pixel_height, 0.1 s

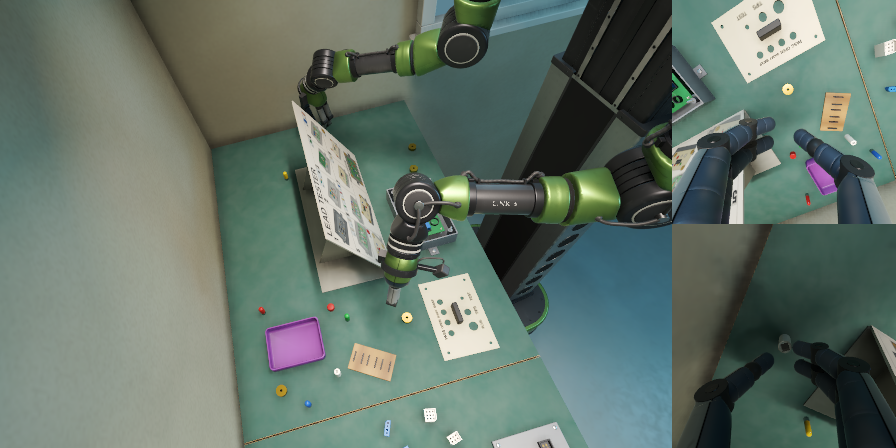R -135 853 898, 1 100 -1, 74 -1 -67, 20, tips 0 -20 146, 12 18 147, -12 18 147. L 60 757 305, 0 100 0, -35 0 -94, 20, tips 0 19 145, 12 -18 146, -12 -18 147. Base. Camera 926, -8 85 52, 100 9 0

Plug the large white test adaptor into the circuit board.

R317123068500500500500t500500500i500500500m500500500 L397286168500500500501t500500500i500500500m500500500 B500500500
